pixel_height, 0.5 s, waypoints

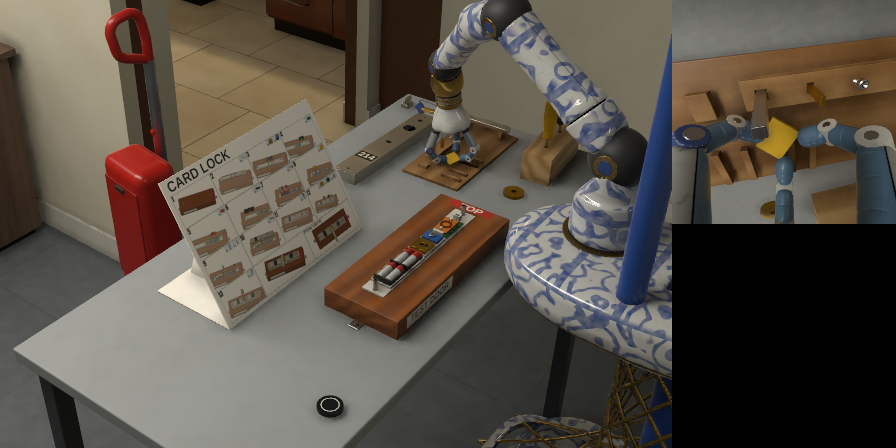R 287 1133 1942, 16 99 4, 94 -17 30, 34, tips 0 -27 133, 19 12 131, -20 13 132. Base. Camera 1151, 0 56 83, 100 0 0

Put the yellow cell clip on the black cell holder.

R455150037500500500483t500507497i495496497m506496497 B500500500
